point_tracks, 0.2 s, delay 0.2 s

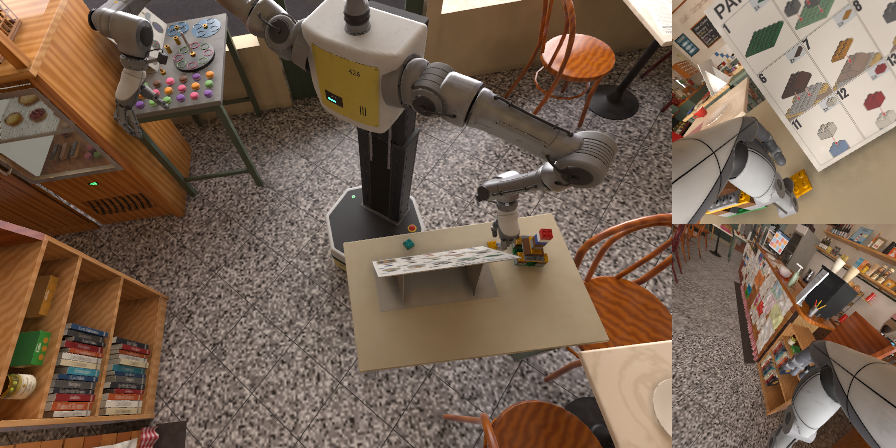R -544 -308 1032, 11 46 88, -57 75 -32, 104, tips 9 -10 133, 25 112 135, 6 113 135, -11 113 131. L 586 60 1275, 11 46 88, -16 -87 47, 9, tips 17 -32 123, 18 -69 124, 7 -47 80, -11 -44 71. Base. Camera 1268, -11 -45 -88
0: (125.0, 86.2, 0.926)
1: (166.2, 105.3, 1.051)
2: (135.1, 132.9, 1.012)
3: (0.009, -0.010, 0.133)
4: (0.025, 0.112, 0.135)
5: (0.006, 0.113, 0.135)
6: (-0.011, 0.113, 0.131)
10: (506.1, 224.5, 1.169)
11: (493.9, 235.8, 1.282)
12: (496.9, 242.9, 1.269)
13: (0.017, -0.032, 0.123)
14: (0.018, -0.069, 0.124)
15: (0.007, -0.047, 0.080)
16: (-0.011, -0.044, 0.071)
base: (0.000, 0.000, 0.000)

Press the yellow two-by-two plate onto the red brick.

0: (124.9, 86.2, 0.926)
1: (166.2, 105.3, 1.052)
2: (135.1, 132.9, 1.012)
10: (504.9, 225.4, 1.179)
11: (492.9, 236.6, 1.292)
12: (496.0, 243.6, 1.279)
15: (0.007, -0.047, 0.081)
